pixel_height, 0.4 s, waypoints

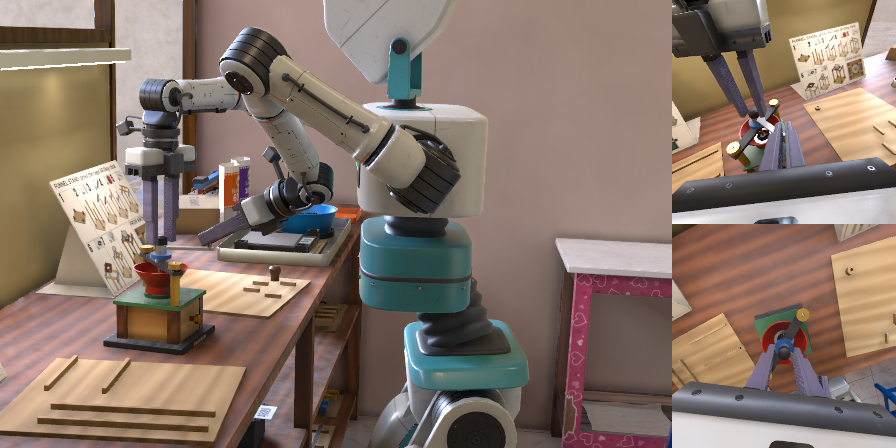R -313 373 1753, 0 100 0, 62 0 78, 33. L -229 378 1781, -78 48 40, 46 0 89, 6. Base. Camera 573, 1 19 98, 100 -3 0

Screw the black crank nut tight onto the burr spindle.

R160235200500433500479 L206239189499500498494 B500500500
